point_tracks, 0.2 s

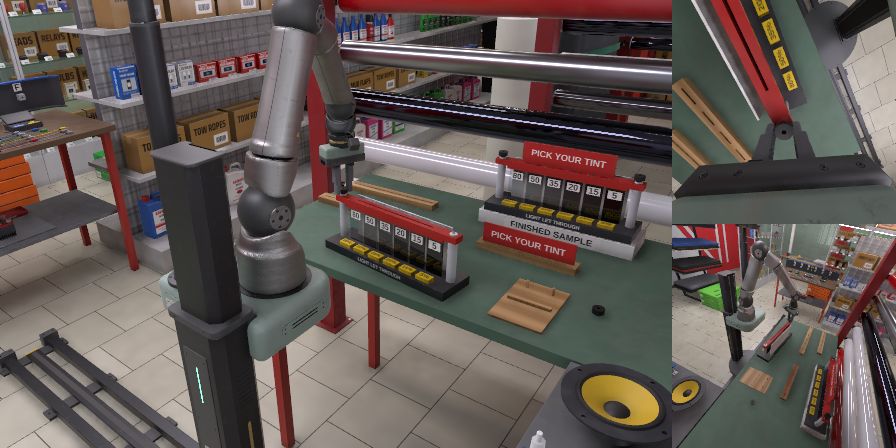R 19 -97 1478, 4 90 43, -90 22 -37, 24. Base. Camera 715, -4 -90 -43
0: (340.7, 143.2, 1.427)
1: (349.6, 185.0, 1.487)
2: (334.8, 188.1, 1.470)
base: (0.000, 0.000, 0.000)

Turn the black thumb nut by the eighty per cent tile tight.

0: (340.7, 142.9, 1.427)
1: (348.6, 184.8, 1.485)
2: (335.8, 187.6, 1.471)
